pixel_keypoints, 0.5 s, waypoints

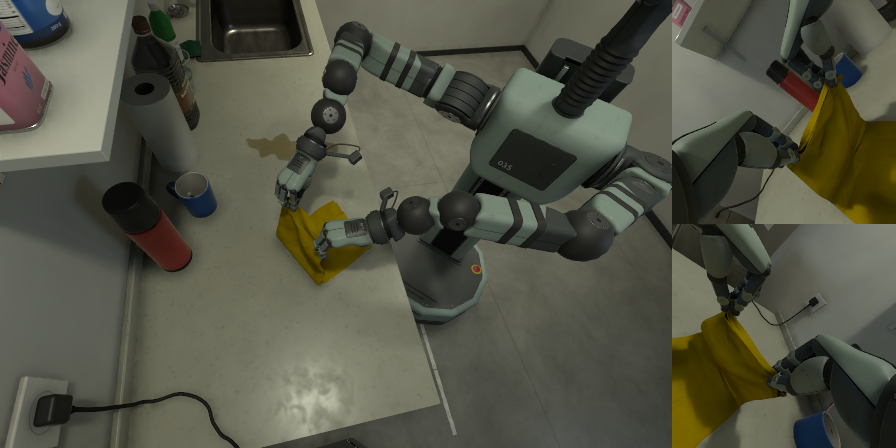R -94 -41 715, -22 66 72, -52 54 -66, 0, tips 13 31 106, 19 42 106, 3 42 107, -11 38 102. L -27 45 679, -50 48 72, 85 14 51, 0, tips 12 -32 106, 18 -43 106, 3 -43 107, -10 -38 103. Camera 755, 7 -49 -87

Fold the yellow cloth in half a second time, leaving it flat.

R459393461454460464446469456t501517494i498489496m501494497r500501500 L515484464484530463476528461t502483494i499510496m502507497r500500500
